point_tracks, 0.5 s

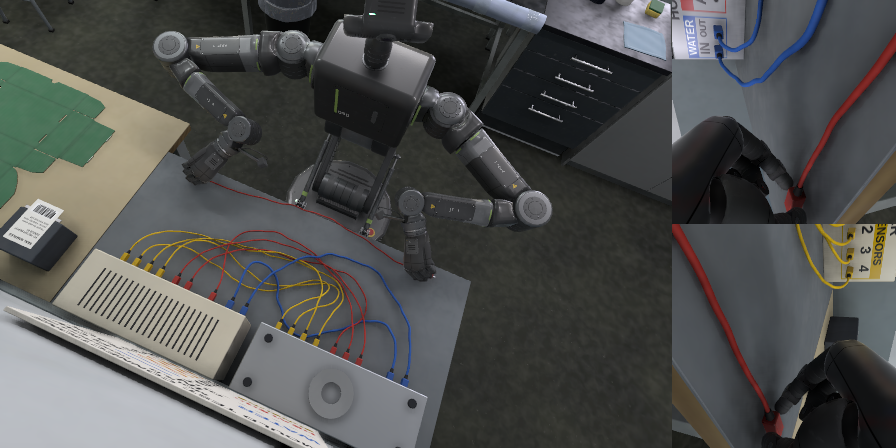R -415 -148 1048, -74 2 68, -37 83 -43, 8, tips 15 30 124, 15 63 125, 6 44 74, -10 40 66, -21 39 60. L 252 136 1005, 58 56 60, 36 -83 43, 8, tips 15 -31 124, 15 -63 125, 6 -44 75, -10 -40 66, -21 -40 60. Base. Camera 951, 12 -41 -90
0: (214.2, 167.3, 0.967)
1: (196.0, 168.8, 1.054)
2: (190.9, 176.1, 1.043)
3: (0.015, 0.030, 0.124)
4: (0.015, 0.063, 0.125)
5: (0.006, 0.044, 0.074)
6: (-0.010, 0.040, 0.066)
7: (-0.021, 0.039, 0.060)
10: (405.2, 249.7, 0.933)
11: (426.1, 267.2, 1.011)
12: (423.6, 276.0, 0.999)
13: (0.015, -0.031, 0.124)
14: (0.015, -0.063, 0.125)
15: (0.006, -0.044, 0.075)
16: (-0.010, -0.040, 0.066)
17: (-0.021, -0.040, 0.060)
base: (0.000, 0.000, 0.000)

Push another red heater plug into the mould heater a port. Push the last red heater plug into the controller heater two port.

0: (214.3, 167.3, 0.969)
1: (195.3, 169.8, 1.055)
2: (191.7, 175.0, 1.046)
3: (0.016, 0.038, 0.124)
4: (0.017, 0.056, 0.125)
5: (0.006, 0.043, 0.075)
6: (-0.010, 0.040, 0.065)
7: (-0.021, 0.039, 0.059)
10: (405.0, 250.0, 0.935)
11: (425.5, 268.6, 1.011)
12: (423.7, 274.9, 1.003)
13: (0.016, -0.040, 0.123)
14: (0.017, -0.054, 0.124)
15: (0.006, -0.044, 0.073)
16: (-0.010, -0.040, 0.065)
17: (-0.021, -0.040, 0.059)
